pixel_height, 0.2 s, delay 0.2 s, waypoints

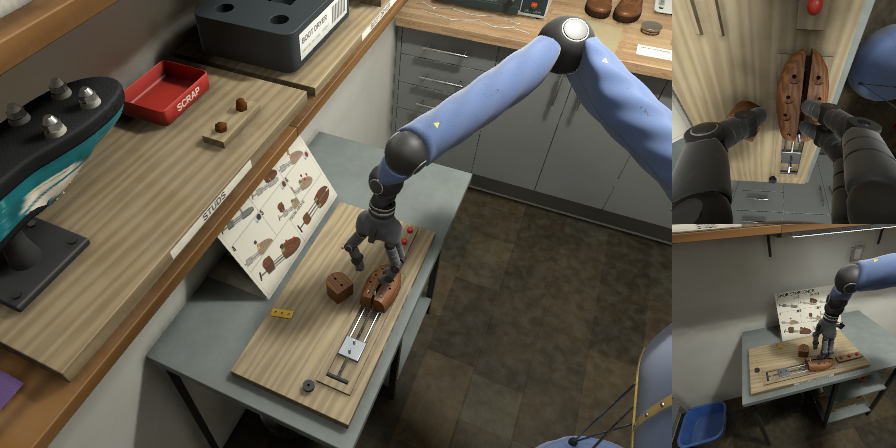R 63 1046 785, -9 98 -17, 90 1 -44, 44, tips 0 -34 177, 15 33 178, -15 33 178. Base. Camera 1150, -2 74 67, 100 3 0

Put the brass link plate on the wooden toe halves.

R372267107500500500506t500495502i500505502m500505502 B500500500
